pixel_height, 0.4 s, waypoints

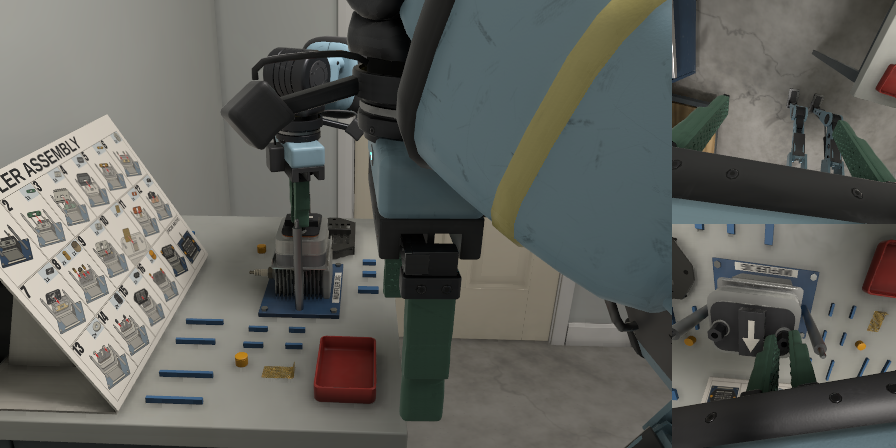R -55 325 794, -1 100 0, 30 0 -95, 12. L 43 190 288, 0 100 0, 1 0 100, 110. Base. Camera 471, 0 39 92, 100 0 0

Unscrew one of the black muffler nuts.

R299216145501449500514 L407327282 B500500500
